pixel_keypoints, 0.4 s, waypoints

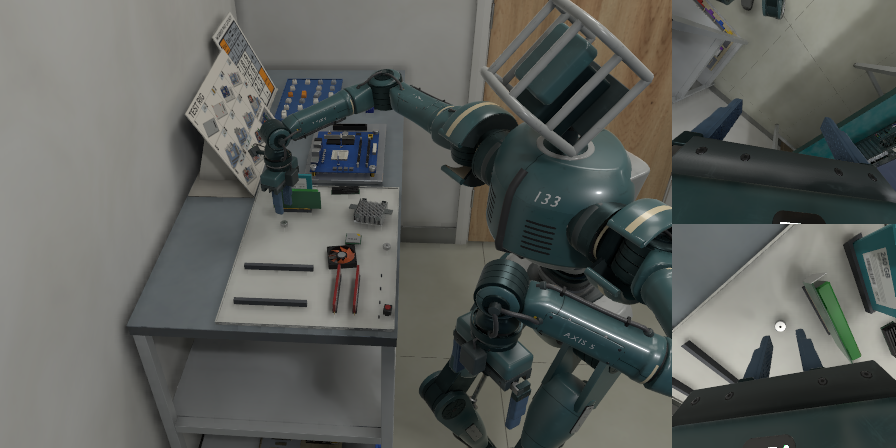R -136 -50 1687, 5 79 62, 44 -57 69, 33. L 223 248 970, 4 79 62, 49 52 -70, 110. Base. Camera 1916, -4 -79 -62

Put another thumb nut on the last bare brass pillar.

R443438516443503516452486516 L656665500
